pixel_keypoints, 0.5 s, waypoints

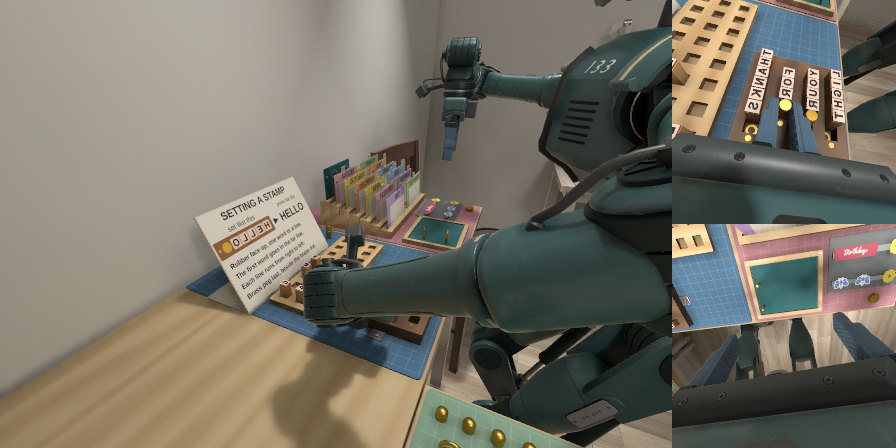R 276 -179 786, 0 91 40, 38 -38 84, 110. L 75 126 564, 39 20 90, 88 19 -43, 14. Base. Camera 387, -1 -91 -40

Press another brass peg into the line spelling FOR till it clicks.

R618310500608397500613382500 L519610506547615510536610500 B500500500
